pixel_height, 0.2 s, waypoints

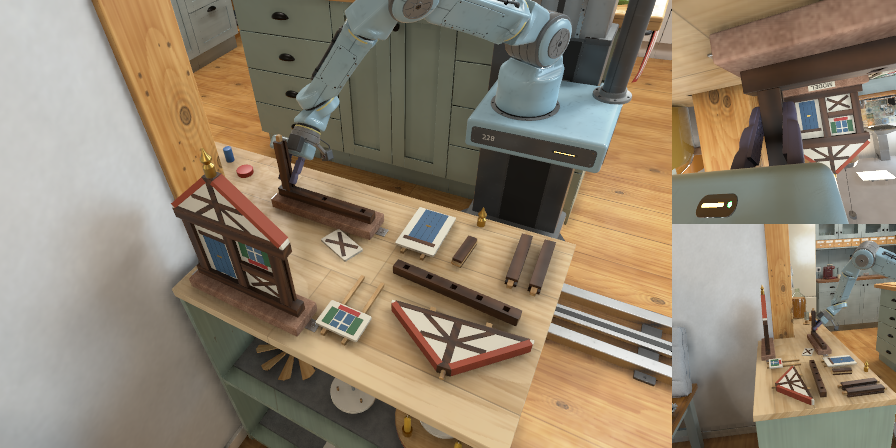R -164 641 885, -38 68 -63, 86 0 -52, 21. Base. Camera 716, -6 67 74, 100 9 0

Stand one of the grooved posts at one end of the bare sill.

R291178074500500500512
